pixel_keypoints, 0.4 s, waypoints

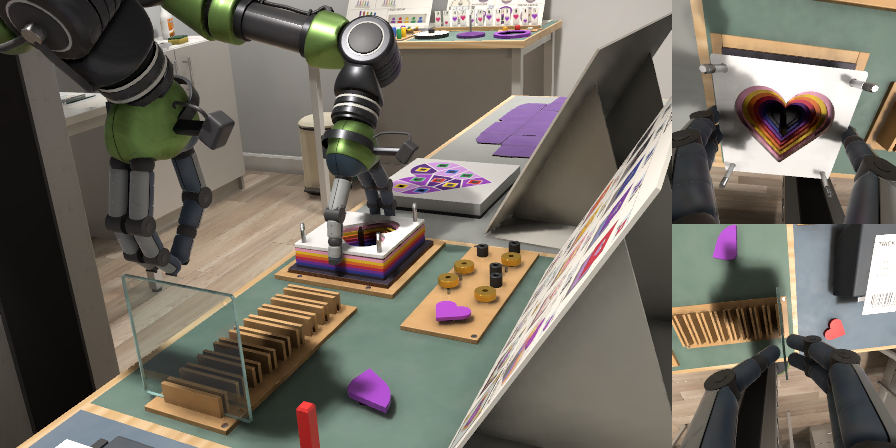R -147 25 661, 5 95 30, -49 29 -82, 7, tips 0 -13 145, 12 11 147, -12 11 147. L 32 11 997, 9 93 37, -47 36 -80, 125, tips 0 70 145, 12 -71 146, -12 -72 146. Base. Camera 414, -8 -93 -36

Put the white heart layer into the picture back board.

R317339499342534496325547502t500501500i500499500m500499499 L516383500496546499546482502t500502500i500498500m500498500 B500500500
